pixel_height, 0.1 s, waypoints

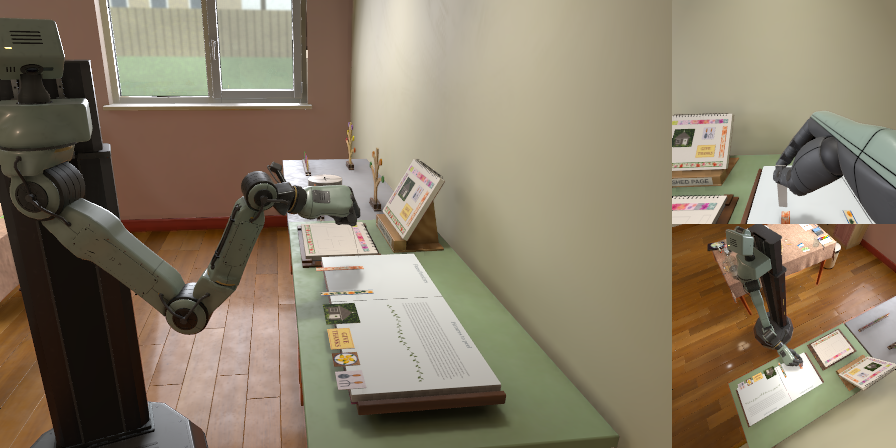R 34 398 1158, 37 69 62, 92 -34 -18, 0, tips 20 48 148, 22 64 150, 8 53 80, -14 50 71. Base. Camera 559, 0 34 94, 100 -1 0

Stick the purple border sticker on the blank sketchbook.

R346213160500501500500t500503499i501496499m500500500r500500500 B500500500
